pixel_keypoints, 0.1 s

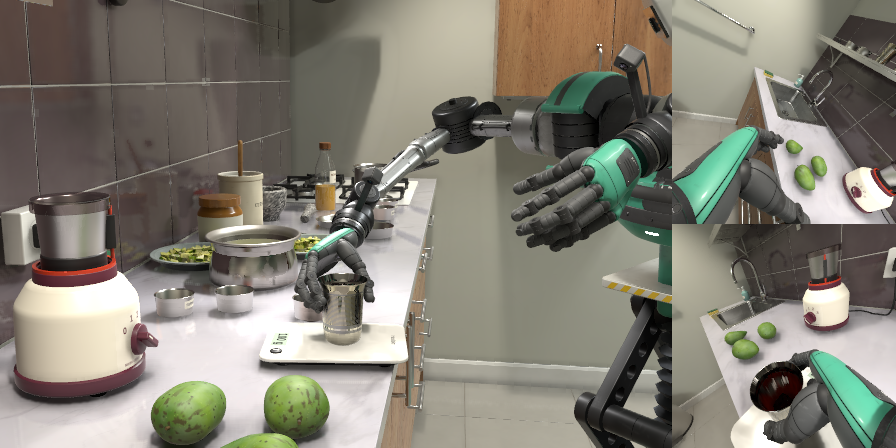R 11 113 1167, 31 77 -56, -92 8 -40, 67, tips 15 6 124, 24 87 125, 6 88 126, -10 40 66, -21 39 60. L 217 -25 882, -86 38 34, 21 -33 92, 96, tips 15 12 123, 21 -106 124, 4 -106 125, -13 -107 122, -28 -104 102. Camera 1318, 0 -98 -19

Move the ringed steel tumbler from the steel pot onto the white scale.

R483518500529604499483613502t500504500i500494500m500495500r500500500l501500499
